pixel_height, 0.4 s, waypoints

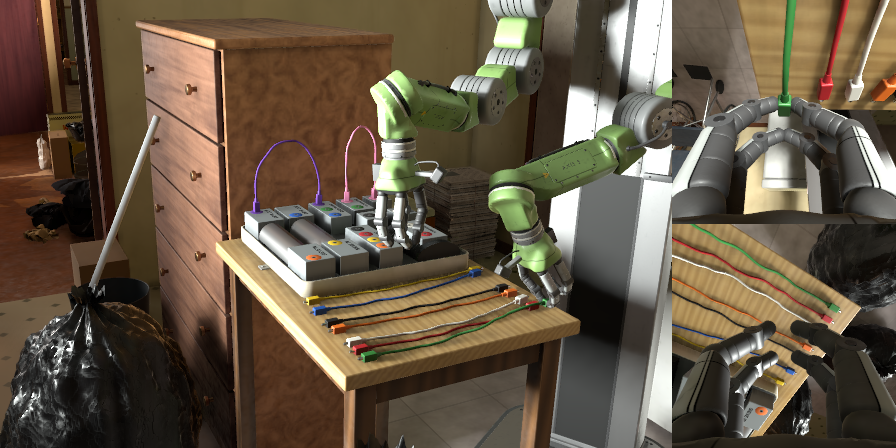R 123 443 1266, 7 100 -5, -56 0 -83, 14, tips 18 -15 147, 18 15 146, -18 15 147, -18 -15 147. L 428 585 1340, 44 88 20, -41 0 91, 9, tips 18 12 146, 18 -12 146, -18 -5 144, -18 6 144. Base. Camera 636, 0 31 95, 100 0 0

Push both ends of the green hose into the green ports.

R398269145505447513501t500500500i500501500m500500500r500500500 L557262115484499535491t500483492i500524488m500518490r500482490 B500500500
